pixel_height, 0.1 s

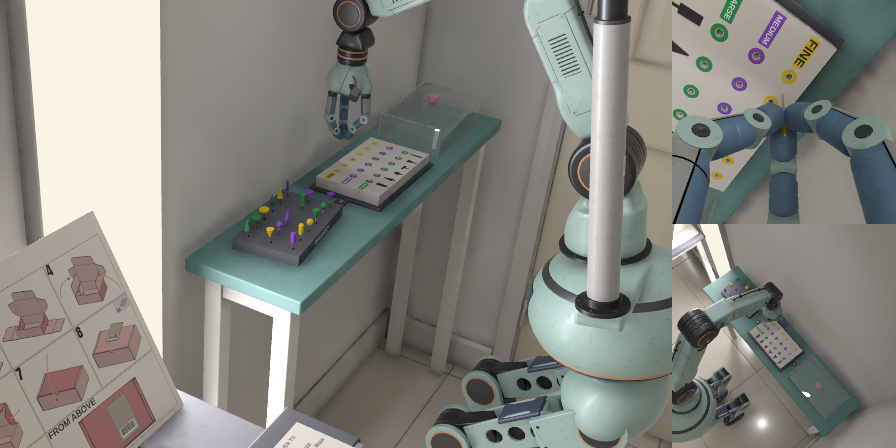R 81 752 1730, -1 100 -1, -91 -1 42, 1, tips 0 -8 146, 7 4 146, -8 4 146. Base. Camera 872, 4 49 87, 100 -9 0

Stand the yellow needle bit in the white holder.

R353123121501502499499t500504498i495497497m505497497
